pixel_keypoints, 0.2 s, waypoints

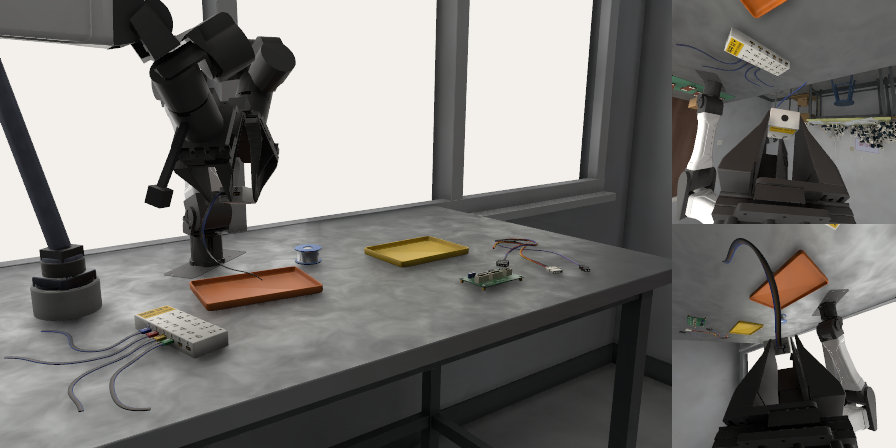R -164 -41 838, 16 55 82, -98 2 18, 29. L -139 -44 907, -10 83 -55, 97 -3 -22, 35. Camera 336, -1 -98 -22

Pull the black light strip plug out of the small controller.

R352369500400454500367455500 L421366500422454501394456499
